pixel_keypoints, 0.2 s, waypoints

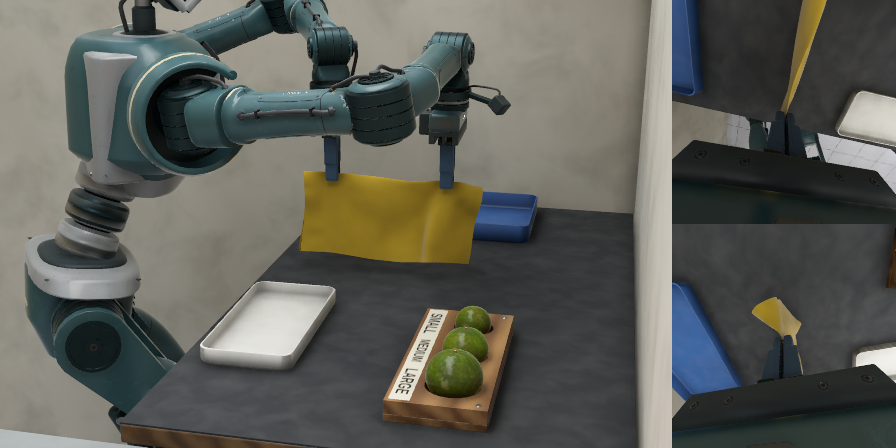R 179 -71 1812, 0 95 32, -23 31 -92, 2. L -5 -85 1853, 2 95 31, -24 30 -92, 2. Base. Camera 606, 0 -96 -28

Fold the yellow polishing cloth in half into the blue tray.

R613299503613404506610410503 L497290502498398505500394503 B500500500
